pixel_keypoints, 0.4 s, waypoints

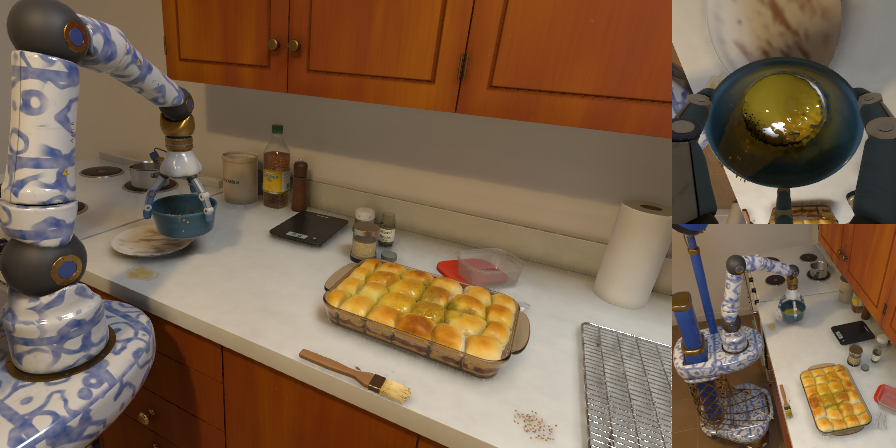R -368 -34 1008, -6 93 37, 86 -14 49, 142, tips 0 -83 144, 72 40 144, -71 40 144. Camera 486, 7 -93 -37

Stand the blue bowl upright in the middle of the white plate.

R318410534290487526353471538t500541507i470472506m526474506
